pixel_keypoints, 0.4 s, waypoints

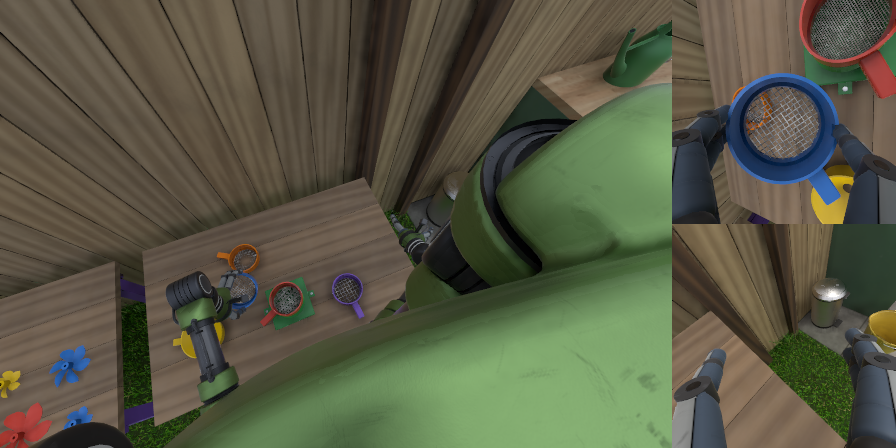R 283 3 960, 25 -42 87, 92 38 -8, 126, tips 0 -75 146, 12 74 147, -12 74 147. L -313 219 823, 8 -4 100, 16 99 3, 108, tips 0 62 146, 12 -62 147, -12 -63 147. Base. Camera 987, 0 -44 -90

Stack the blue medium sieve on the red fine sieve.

R574522500 L399621487428621485407579492t500493501i500507501m500508501
